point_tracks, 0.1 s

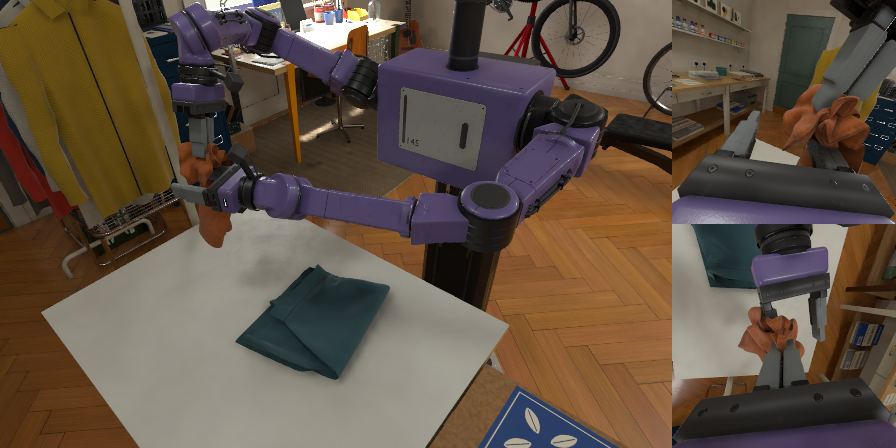R -258 -143 808, -6 93 36, -35 32 -88, 8. L -280 -84 810, -94 -17 31, 35 -58 74, 66. Base. Camera 1567, -5 -80 -60
0: (198.1, 84.0, 0.765)
1: (206.2, 148.1, 0.820)
2: (197.2, 150.4, 0.796)
10: (244.4, 189.0, 0.774)
11: (203.4, 169.2, 0.842)
12: (176.7, 191.5, 0.779)
base: (0.000, 0.000, 0.000)

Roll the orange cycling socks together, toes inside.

0: (190.7, 87.1, 0.745)
1: (203.8, 150.1, 0.811)
2: (195.9, 153.8, 0.791)
10: (244.5, 188.9, 0.774)
11: (203.5, 169.0, 0.842)
12: (176.8, 191.3, 0.779)
